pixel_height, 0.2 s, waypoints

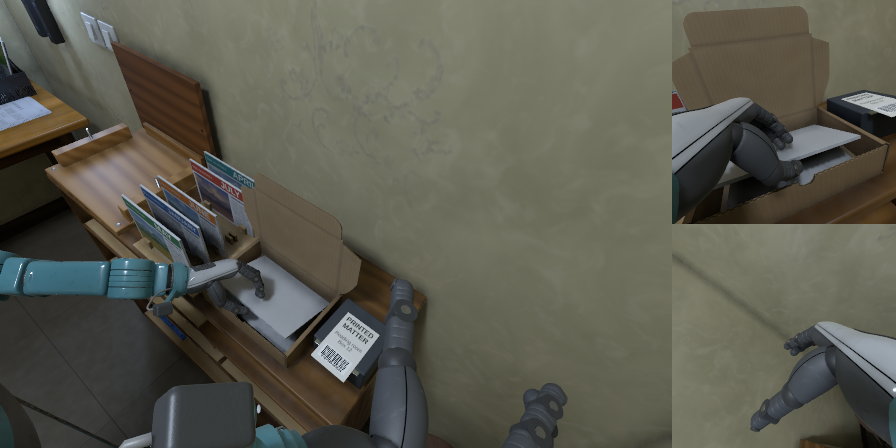R 106 225 103, 50 10 86, 81 28 -51, 96, tips 15 -12 123, 21 106 124, 4 106 125. L -135 633 382, 61 77 -19, -58 28 -76, 28, tips 15 -23 123, 21 -66 125, 4 -66 126. Base. Camera 700, 4 72 69, 100 -6 0

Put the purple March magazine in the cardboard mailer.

R471348476500500500500 L248302066494500505501t500498500i500499500m500500500 B500500500
